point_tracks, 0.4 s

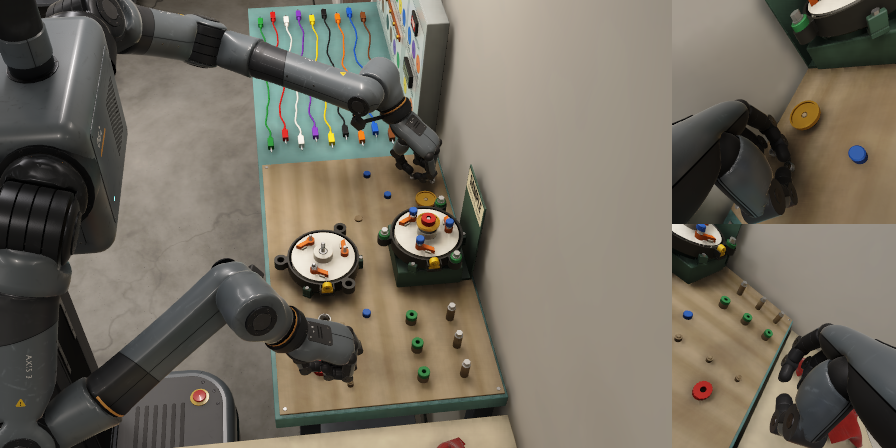R -12 219 1197, -1 67 74, 99 -7 8, 4, tips 17 31 108, 25 61 109, 6 44 75, -13 40 67. L 163 -100 1631, -1 67 74, -88 -36 32, 0, tips 17 -34 107, 25 -55 109, 6 -44 67, -13 -41 59. Base. Camera 1148, 1 -67 -74
0: (327.7, 321.7, 1.109)
1: (319.3, 368.5, 1.196)
2: (335.2, 367.0, 1.198)
3: (0.017, 0.031, 0.108)
4: (0.025, 0.061, 0.109)
5: (0.006, 0.044, 0.075)
6: (-0.013, 0.040, 0.067)
10: (419.0, 130.2, 1.542)
11: (409.6, 172.7, 1.634)
12: (418.4, 176.0, 1.628)
13: (0.017, -0.034, 0.107)
14: (0.025, -0.055, 0.109)
15: (0.006, -0.044, 0.067)
16: (-0.013, -0.041, 0.059)
base: (0.000, 0.000, 0.000)

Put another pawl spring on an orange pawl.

0: (327.6, 321.9, 1.108)
1: (319.3, 368.7, 1.196)
2: (335.2, 367.3, 1.198)
3: (0.017, 0.032, 0.108)
10: (408.1, 124.6, 1.473)
11: (398.9, 169.3, 1.565)
12: (408.3, 172.8, 1.559)
13: (0.018, -0.039, 0.105)
14: (0.025, -0.051, 0.107)
15: (0.006, -0.044, 0.064)
16: (-0.013, -0.042, 0.057)
